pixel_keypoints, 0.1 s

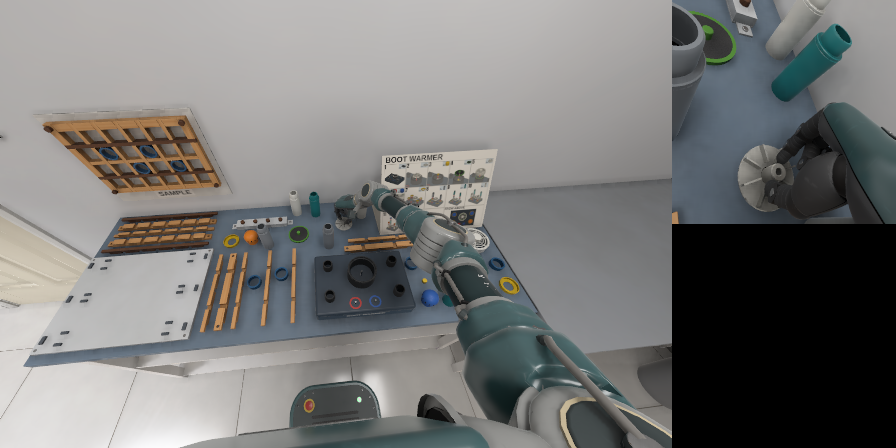R 32 -19 907, 0 62 79, -80 -47 37, 9, tips 15 30 125, 15 64 126, 6 44 74, -10 40 66, -21 39 60. Base. Camera 726, 0 -62 -78

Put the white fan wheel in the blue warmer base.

R508461502509494504505491499t500505500i500494500m500500500l500500500 B500500500
